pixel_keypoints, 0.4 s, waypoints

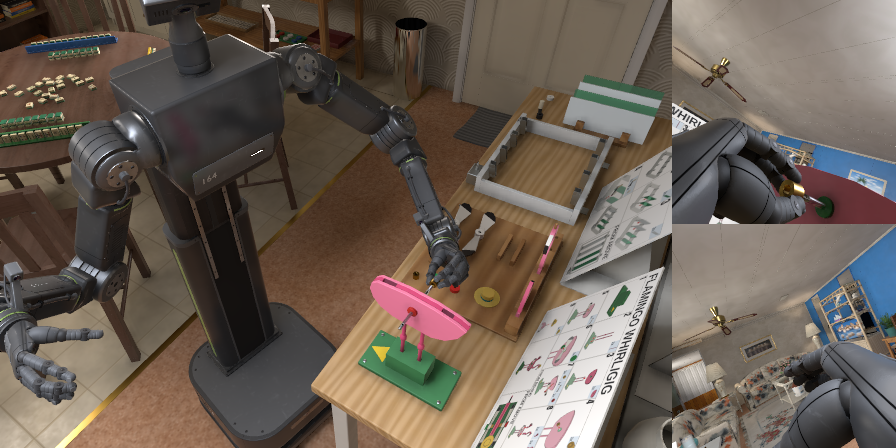R -349 182 689, 98 14 13, 6 40 -91, 81, tips 13 -10 103, 18 89 104, 3 90 105, -11 90 102, -24 88 86. L 193 109 967, -58 58 -57, -66 7 75, 9, tips 12 -28 104, 20 -48 105, 5 -50 105, -8 -36 49, -18 -34 45. Base. Camera 981, -4 -71 -70

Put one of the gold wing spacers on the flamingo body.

R156680500261662500232732500 L623530494591586491600587498t501494498i499503499m500503498r500500500l500500500
